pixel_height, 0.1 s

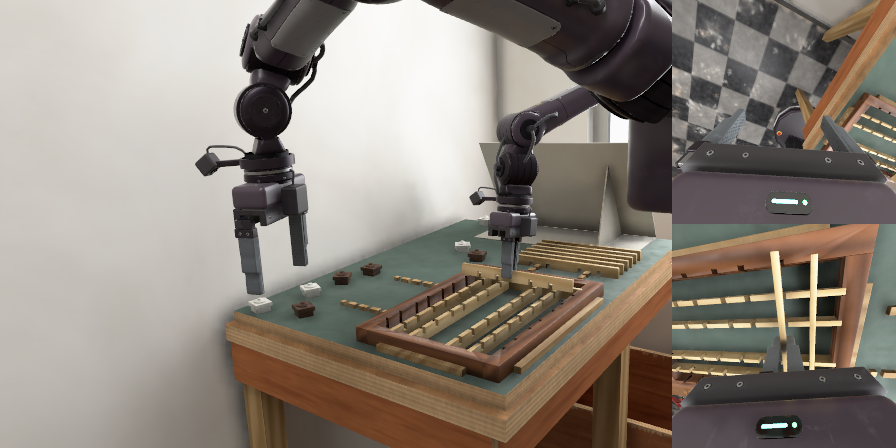R 321 383 1145, -13 98 -14, 67 19 72, 7. L -93 225 751, 0 100 0, 41 0 91, 110. Base. Camera 462, -2 22 98, 100 8 0

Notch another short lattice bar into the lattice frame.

R508271079500500500493 L278269236500500500500 B500500500
